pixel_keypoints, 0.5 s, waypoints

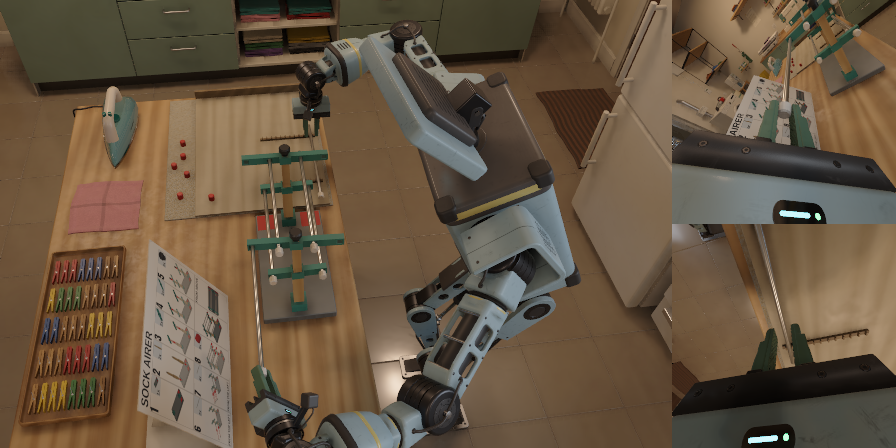R -78 -288 1956, -2 65 76, -99 10 -11, 21. L -144 293 1212, -37 -58 72, 56 48 67, 17. Base. Camera 1384, 2 -65 -76

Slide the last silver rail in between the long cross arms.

R477342528484385526471386526 L436727557422663548416657558 B500500500
